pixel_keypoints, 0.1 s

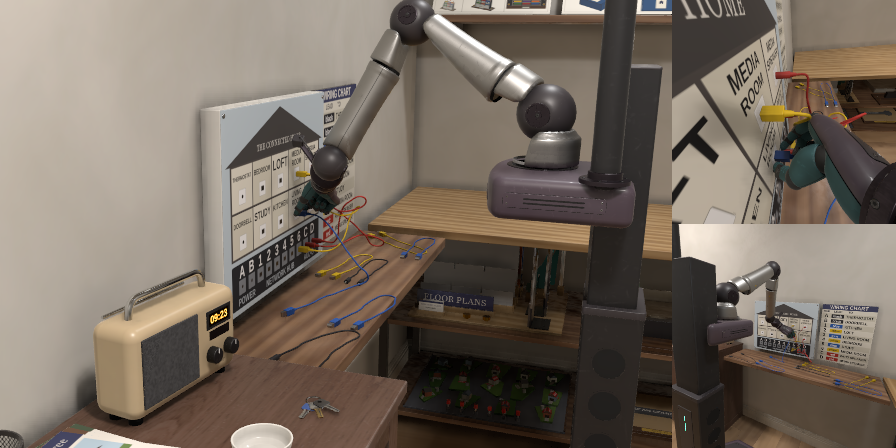R -85 -35 1889, -58 64 51, 51 -20 84, 10, tips 13 30 124, 15 66 125, 6 44 74, -10 40 65, -22 40 56. Base. Camera 624, 1 -97 -24

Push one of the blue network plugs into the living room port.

R492428500459479498468475502t504493501i499502500m500500500r500500501l500500502 B500500500
